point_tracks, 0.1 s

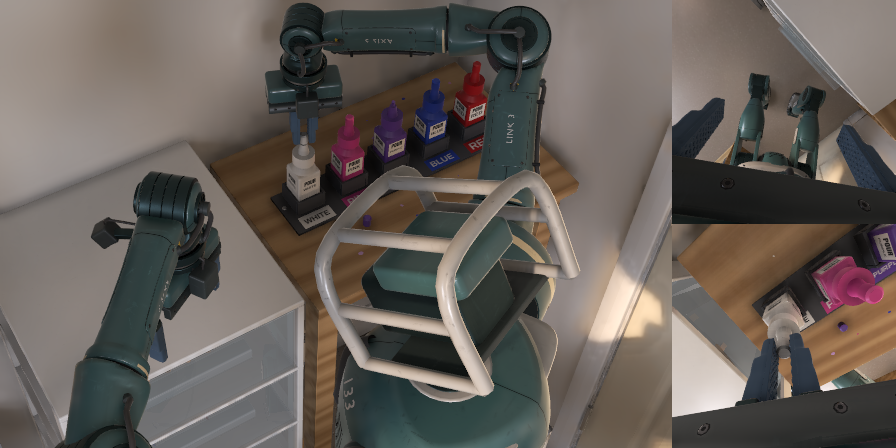R -51 -140 1651, -2 64 77, 99 -12 13, 13. L -184 111 1286, -3 64 77, 45 -68 59, 110. Base. Camera 1336, 3 -64 -77
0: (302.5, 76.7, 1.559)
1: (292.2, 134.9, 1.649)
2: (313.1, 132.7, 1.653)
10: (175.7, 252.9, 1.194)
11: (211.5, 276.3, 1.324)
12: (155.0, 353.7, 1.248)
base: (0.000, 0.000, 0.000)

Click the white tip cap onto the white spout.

0: (302.5, 77.7, 1.560)
1: (296.3, 135.3, 1.651)
2: (309.0, 134.0, 1.654)
10: (175.6, 253.0, 1.194)
11: (211.5, 276.3, 1.324)
12: (154.9, 353.8, 1.248)
